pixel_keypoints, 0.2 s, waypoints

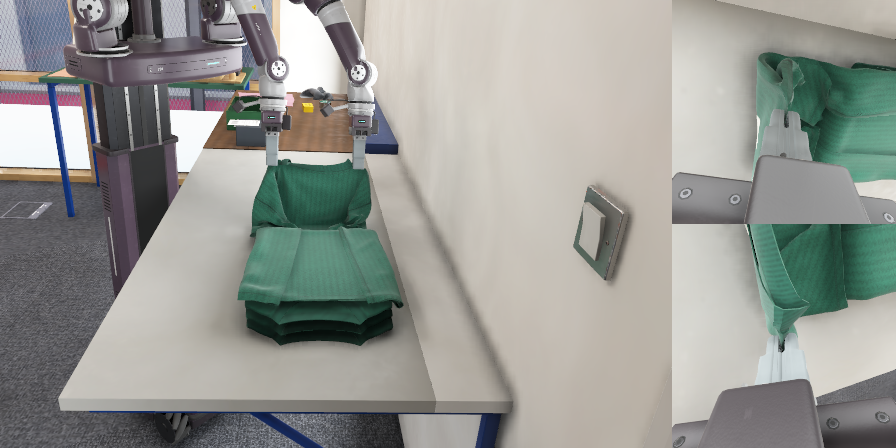R -161 -160 1434, -4 98 19, 4 19 -98, 4. L 56 -152 1445, -4 98 18, 5 18 -98, 2. Base. Camera 632, 5 -91 -41

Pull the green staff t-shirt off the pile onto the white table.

R436343523437413524435414519 L521349524520419524520418519 B500500500
